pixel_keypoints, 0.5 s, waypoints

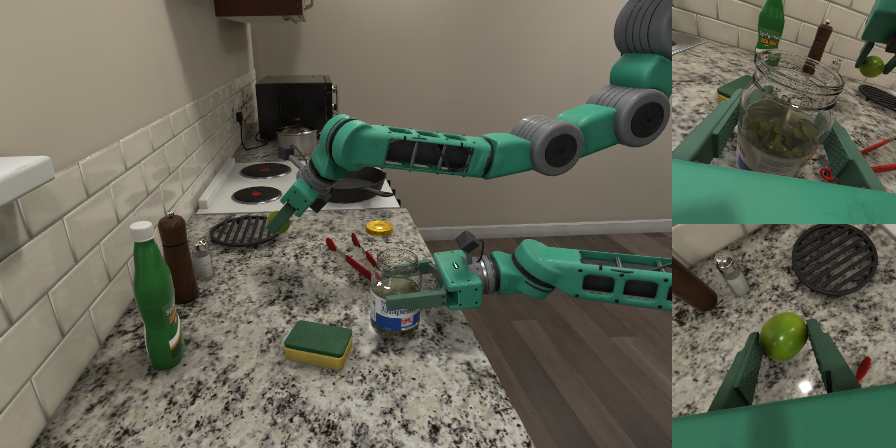R -118 -4 886, -58 56 59, 34 -50 80, 50. L 86 105 718, -99 13 4, -1 -40 92, 83. Base. Camera 459, -2 -92 -40

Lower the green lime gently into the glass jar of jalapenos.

R526393341505500333504472343 L622579500547573490554614511
